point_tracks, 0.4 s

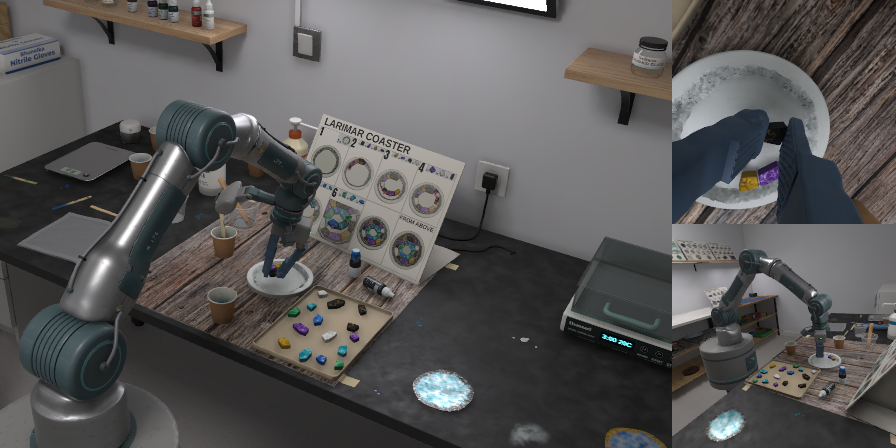R -149 105 1844, -28 84 47, -95 -30 -3, 14. Base. Camera 1034, 5 -87 -49
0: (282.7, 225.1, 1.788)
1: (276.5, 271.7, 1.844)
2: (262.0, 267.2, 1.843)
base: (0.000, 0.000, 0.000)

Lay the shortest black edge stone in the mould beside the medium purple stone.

0: (271.8, 220.7, 1.812)
1: (266.9, 265.5, 1.874)
2: (255.9, 259.1, 1.883)
